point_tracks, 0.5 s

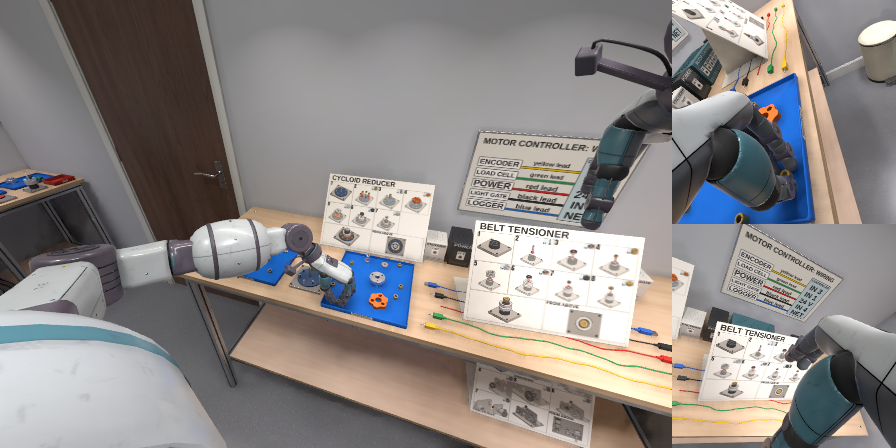R 402 -37 408, 0 85 53, 66 -40 64, 119, tips 21 -13 152, 30 130 154, 6 130 155. L 5 237 834, 3 85 53, -100 0 5, 6, tips 22 -44 154, 33 -70 155, 9 -71 155. Camera 666, 0 -85 -53
0: (641.6, 116.8, 0.345)
1: (592.4, 216.0, 0.363)
2: (595.2, 185.4, 0.452)
3: (0.021, -0.013, 0.152)
4: (0.030, 0.130, 0.154)
5: (0.006, 0.130, 0.155)
10: (335.5, 269.0, 0.771)
11: (332.6, 297.6, 0.834)
12: (340.8, 297.7, 0.833)
13: (0.022, -0.044, 0.154)
14: (0.033, -0.070, 0.155)
15: (0.009, -0.071, 0.155)

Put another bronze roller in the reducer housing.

10: (335.5, 269.5, 0.772)
11: (333.5, 298.1, 0.836)
12: (339.8, 298.2, 0.834)
13: (0.023, -0.054, 0.150)
14: (0.033, -0.065, 0.153)
15: (0.009, -0.066, 0.153)
